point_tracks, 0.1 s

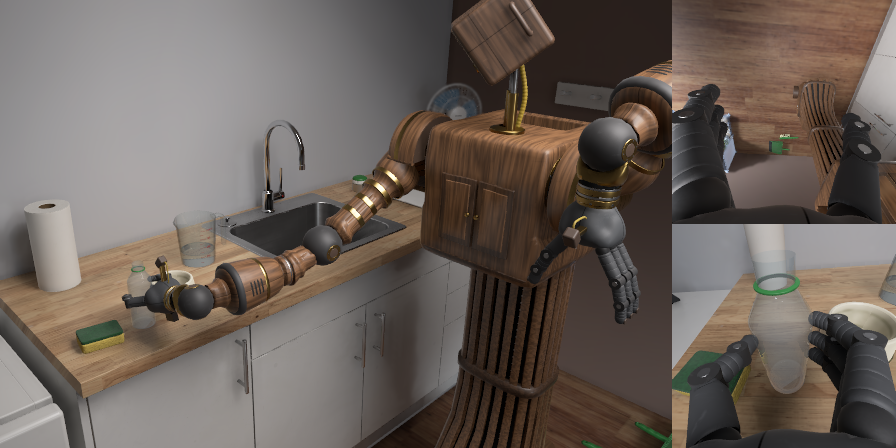R -472 167 1451, -72 -1 69, 67 -26 70, 55, tips 0 -38 145, 23 34 147, 0 35 147, -23 35 147. L 380 104 931, -2 93 37, -70 -28 66, 126, tips 0 76 145, 23 -74 147, 0 -74 147, -23 -74 147. Camera 1697, 2 -93 -37
0: (167.2, 296.2, 1.368)
1: (127.1, 297.2, 1.425)
2: (154.7, 286.5, 1.477)
3: (0.000, -0.038, 0.145)
4: (0.023, 0.034, 0.147)
5: (0.000, 0.035, 0.147)
6: (-0.023, 0.035, 0.147)
10: (592.0, 218.0, 0.886)
11: (535.1, 274.2, 0.979)
12: (626.2, 306.9, 0.883)
13: (0.000, 0.076, 0.145)
14: (0.023, -0.074, 0.147)
15: (0.000, -0.074, 0.147)
16: (-0.023, -0.074, 0.147)

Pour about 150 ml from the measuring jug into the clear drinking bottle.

0: (166.5, 296.8, 1.366)
1: (129.4, 296.6, 1.428)
2: (151.2, 288.2, 1.469)
3: (0.000, -0.036, 0.145)
4: (0.023, 0.029, 0.147)
5: (0.000, 0.031, 0.147)
6: (-0.023, 0.033, 0.147)
10: (592.0, 218.6, 0.885)
11: (535.1, 274.7, 0.978)
12: (626.3, 307.6, 0.882)
